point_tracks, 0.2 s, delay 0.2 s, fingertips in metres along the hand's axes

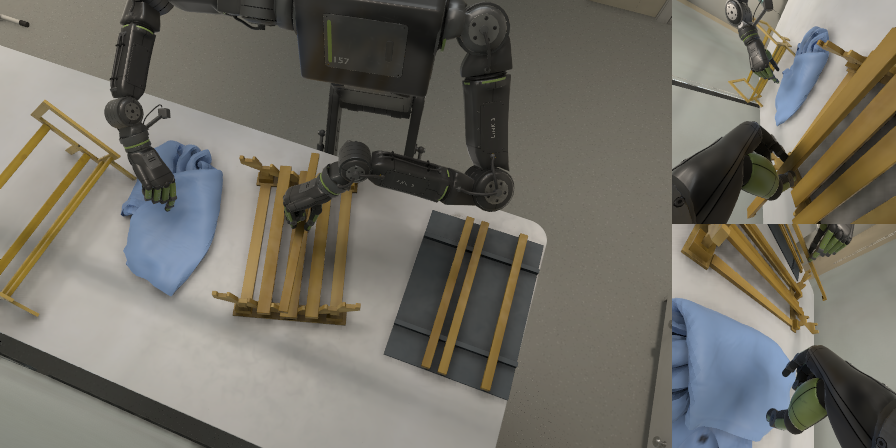R -434 -60 1328, -26 70 66, 78 55 -28, 34, tips 15 13 125, 15 80 125, 6 43 75, -10 40 67, -21 39 60. L -80 2 1230, -8 77 63, 99 15 -5, 6, tips 15 -33 124, 15 -62 125, 7 -45 63, -10 -43 56, -22 -42 51. Base. Camera 2009, -1 -44 -90
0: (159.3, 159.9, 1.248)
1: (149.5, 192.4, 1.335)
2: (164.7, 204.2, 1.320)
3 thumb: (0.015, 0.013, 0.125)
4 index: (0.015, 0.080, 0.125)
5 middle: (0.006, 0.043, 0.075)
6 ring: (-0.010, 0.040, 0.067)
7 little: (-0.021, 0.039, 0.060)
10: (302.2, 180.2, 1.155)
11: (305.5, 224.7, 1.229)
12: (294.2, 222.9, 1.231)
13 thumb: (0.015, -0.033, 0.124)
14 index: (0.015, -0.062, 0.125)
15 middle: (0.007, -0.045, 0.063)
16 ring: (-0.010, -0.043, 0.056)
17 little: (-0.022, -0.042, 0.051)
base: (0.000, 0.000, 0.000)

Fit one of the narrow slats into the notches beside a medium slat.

0: (159.3, 159.9, 1.248)
1: (149.5, 192.4, 1.335)
2: (164.6, 204.2, 1.320)
4 index: (0.015, 0.081, 0.125)
6 ring: (-0.010, 0.040, 0.066)
7 little: (-0.021, 0.040, 0.059)
10: (262.2, 176.4, 1.191)
11: (267.7, 219.7, 1.266)
12: (259.2, 218.9, 1.266)
13 thumb: (0.017, -0.048, 0.119)
14 index: (0.018, -0.047, 0.119)
16 ring: (-0.010, -0.043, 0.055)
17 little: (-0.021, -0.042, 0.051)
